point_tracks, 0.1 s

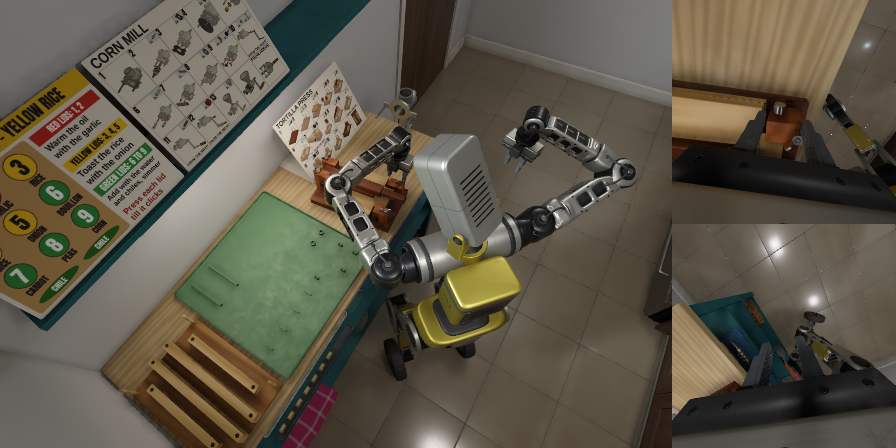R 604 -204 1276, 9 49 87, 66 63 -42, 34. L 234 -185 1429, 9 49 86, 84 43 -33, 49. Base. Camera 1279, -9 -49 -87
0: (524.4, 139.1, 1.172)
1: (505.4, 158.9, 1.287)
2: (518.8, 167.7, 1.265)
10: (397.7, 154.2, 1.325)
11: (404.2, 178.2, 1.418)
12: (388.0, 171.3, 1.441)
base: (0.000, 0.000, 0.000)

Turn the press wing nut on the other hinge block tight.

0: (524.4, 139.2, 1.172)
1: (505.4, 159.0, 1.287)
2: (518.9, 167.7, 1.264)
10: (398.3, 159.5, 1.314)
11: (405.2, 183.0, 1.406)
12: (388.3, 176.6, 1.428)
